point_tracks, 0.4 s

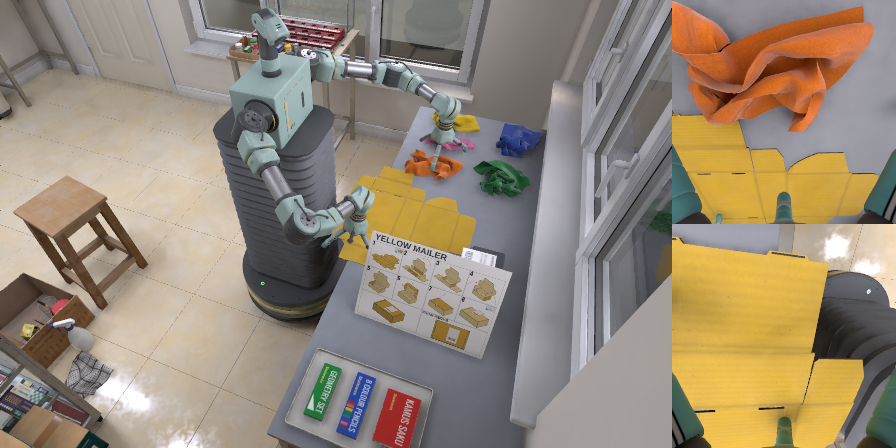R 60 77 1651, -11 69 72, -70 -57 44, 142, tips 0 -109 127, 95 55 129, -96 56 128. L 437 -290 1842, 3 65 76, 99 -10 4, 142, tips 0 109 127, 95 -55 129, -96 -55 129. Base. Camera 2036, -3 -67 -75
0: (355.4, 221.5, 1.565)
1: (366.4, 256.1, 1.616)
2: (336.0, 230.9, 1.687)
3: (0.000, -0.109, 0.127)
4: (0.095, 0.055, 0.129)
5: (-0.096, 0.056, 0.128)
10: (442.7, 131.5, 1.751)
11: (457.0, 152.8, 1.845)
12: (419.4, 156.2, 1.838)
13: (0.000, 0.109, 0.127)
14: (0.095, -0.055, 0.129)
15: (-0.096, -0.055, 0.129)
base: (0.000, 0.000, 0.000)

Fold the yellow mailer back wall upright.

0: (355.1, 223.4, 1.572)
1: (364.5, 258.4, 1.622)
2: (334.6, 232.6, 1.691)
3: (0.000, -0.106, 0.129)
5: (-0.090, 0.050, 0.134)
10: (443.6, 131.8, 1.749)
11: (458.0, 153.4, 1.842)
12: (420.3, 156.8, 1.835)
